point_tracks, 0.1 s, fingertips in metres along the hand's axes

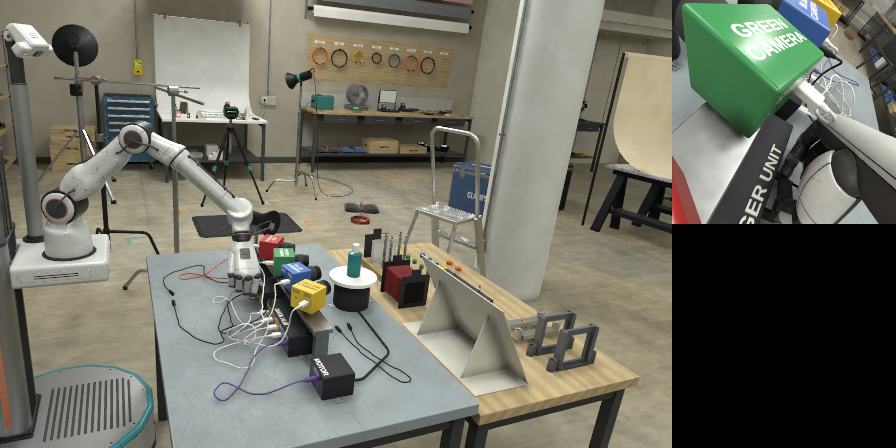R -303 249 1770, -11 87 49, 28 50 -82, 0, tips 23 55 154, 26 79 157, 9 64 89, -15 61 80, -31 60 72. Base. Camera 836, 8 -95 -31
0: (249.6, 265.8, 1.711)
1: (248.3, 292.1, 1.778)
2: (249.1, 295.6, 1.761)
3 thumb: (0.023, 0.055, 0.154)
4 index: (0.026, 0.079, 0.157)
5 middle: (0.009, 0.064, 0.089)
6 ring: (-0.015, 0.061, 0.080)
7 little: (-0.031, 0.060, 0.072)
base: (0.000, 0.000, 0.000)

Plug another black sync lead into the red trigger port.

0: (252.8, 264.6, 1.716)
1: (251.2, 291.0, 1.782)
2: (252.1, 294.5, 1.766)
3 thumb: (0.028, 0.079, 0.140)
4 index: (0.032, 0.054, 0.141)
6 ring: (-0.015, 0.061, 0.079)
7 little: (-0.031, 0.059, 0.073)
